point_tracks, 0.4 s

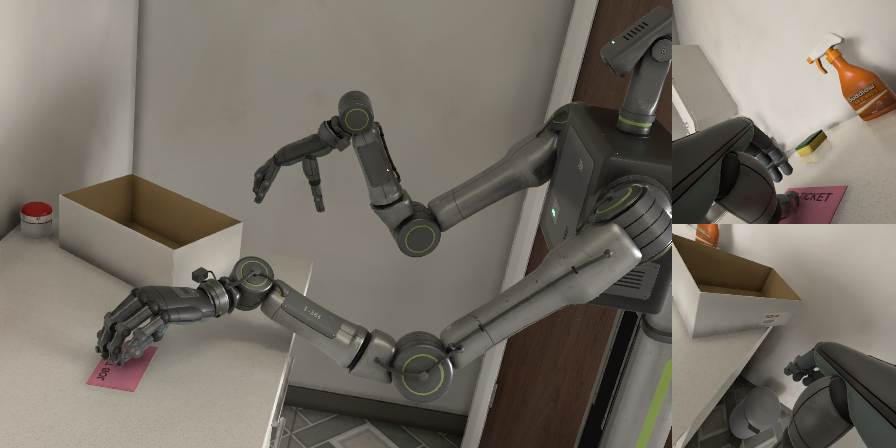R -102 -51 1769, -14 90 41, -99 -16 3, 114, tips 18 -13 147, 25 124 148, 5 125 149, -15 125 145, -33 123 122. L -350 203 1277, -64 76 -14, 45 51 73, 22, tips 18 -38 147, 25 -77 149, 5 -77 149, -15 -79 145, -33 -81 130. Camera 783, 14 -90 -41
0: (295.1, 148.7, 1.719)
1: (318.8, 204.9, 1.767)
2: (258.7, 195.0, 1.771)
3: (0.018, -0.013, 0.147)
4: (0.025, 0.124, 0.148)
5: (0.005, 0.125, 0.149)
6: (-0.015, 0.125, 0.145)
7: (-0.033, 0.123, 0.122)
10: (164.9, 292.2, 1.294)
11: (123.3, 355.6, 1.292)
12: (106.0, 345.2, 1.262)
13: (0.018, -0.038, 0.147)
14: (0.025, -0.077, 0.149)
15: (0.005, -0.077, 0.149)
16: (-0.015, -0.079, 0.145)
17: (-0.033, -0.081, 0.130)

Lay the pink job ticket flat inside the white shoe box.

0: (295.0, 148.8, 1.719)
1: (318.6, 205.1, 1.766)
2: (258.6, 195.1, 1.770)
10: (205.4, 296.2, 1.303)
11: (165.6, 360.0, 1.304)
12: (146.8, 348.2, 1.269)
13: (0.018, -0.031, 0.149)
14: (0.025, -0.078, 0.149)
15: (0.005, -0.078, 0.149)
